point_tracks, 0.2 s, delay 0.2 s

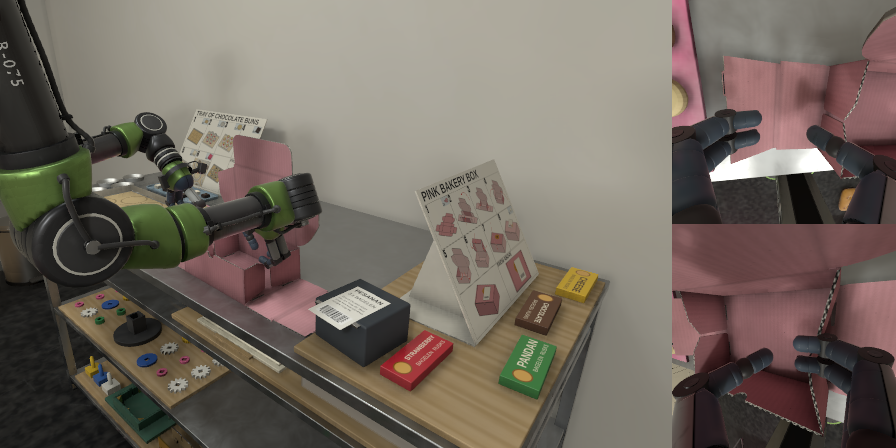R -161 64 928, -19 67 72, 74 58 -34, 20, tips 0 -19 130, 12 17 130, -12 17 130. L -356 -7 1083, 19 90 38, 73 13 -68, 44, tips 0 31 129, 12 -30 131, -12 -31 132. Base. Camera 463, 2 -94 -35
0: (263.3, 215.0, 0.842)
1: (253.2, 247.6, 0.935)
2: (265.8, 258.8, 0.921)
3: (0.000, -0.019, 0.130)
4: (0.012, 0.017, 0.130)
5: (-0.012, 0.017, 0.130)
10: (175.7, 174.5, 1.037)
11: (198.4, 221.8, 1.061)
12: (185.4, 218.5, 1.105)
13: (0.000, 0.031, 0.129)
14: (0.012, -0.030, 0.131)
15: (-0.012, -0.031, 0.132)
base: (0.000, 0.000, 0.000)

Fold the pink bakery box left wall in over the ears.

0: (264.3, 221.1, 0.845)
1: (251.4, 251.2, 0.940)
2: (266.9, 265.6, 0.924)
4: (0.012, 0.031, 0.137)
5: (-0.012, 0.023, 0.133)
10: (165.4, 184.0, 1.087)
11: (187.5, 228.9, 1.111)
12: (175.4, 225.6, 1.155)
15: (-0.012, -0.030, 0.131)
